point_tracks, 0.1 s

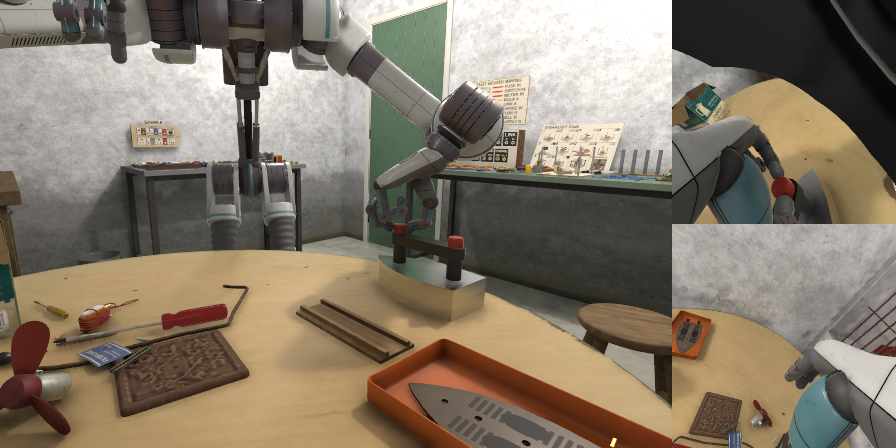R -310 -246 524, 0 98 21, 25 20 -95, 119, tips 21 -14 152, 30 130 154, 6 130 155. L 125 17 766, 0 98 21, 98 4 -21, 12, tips 25 -35 133, 26 -80 135, 9 -55 79. Base. Camera 291, 0 -98 -21
0: (92.2, -62.2, 0.499)
1: (117.5, 50.3, 0.589)
2: (85.3, 24.7, 0.458)
3: (0.021, -0.014, 0.152)
4: (0.030, 0.130, 0.154)
5: (0.006, 0.130, 0.155)
10: (400.6, 169.8, 0.741)
11: (407.1, 231.8, 0.763)
12: (390.3, 231.1, 0.770)
13: (0.025, -0.035, 0.133)
14: (0.026, -0.080, 0.135)
15: (0.009, -0.055, 0.079)
base: (0.000, 0.000, 0.000)

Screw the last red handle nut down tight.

0: (91.8, -62.0, 0.499)
1: (117.3, 50.5, 0.589)
2: (84.9, 25.1, 0.458)
10: (401.8, 169.9, 0.741)
11: (408.4, 231.0, 0.771)
12: (391.0, 232.0, 0.763)
13: (0.025, -0.031, 0.133)
14: (0.026, -0.083, 0.135)
